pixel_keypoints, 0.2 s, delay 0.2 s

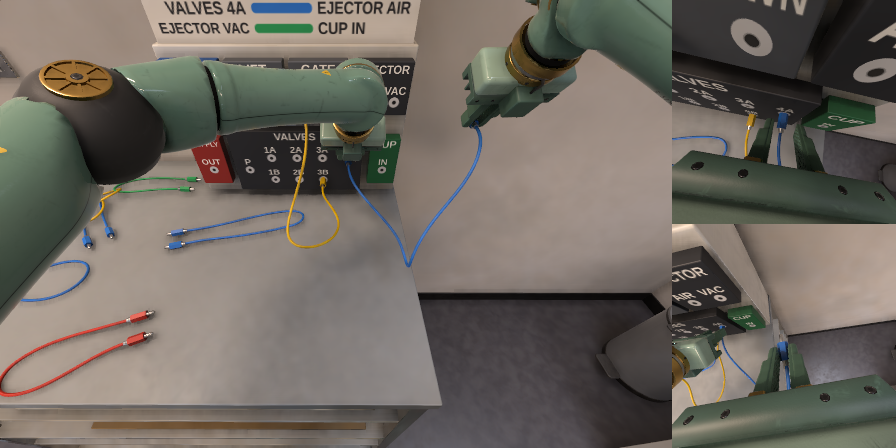R 221 -168 443, -4 16 99, 100 -5 5, 13. L 29 -149 591, 0 13 99, 100 1 0, 28. Base. Head 0 46. Camera 1286, 0 -69 -72

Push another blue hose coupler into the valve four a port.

R648252515600335512612335510 L516292268526355319498355319 B500500500 E500499
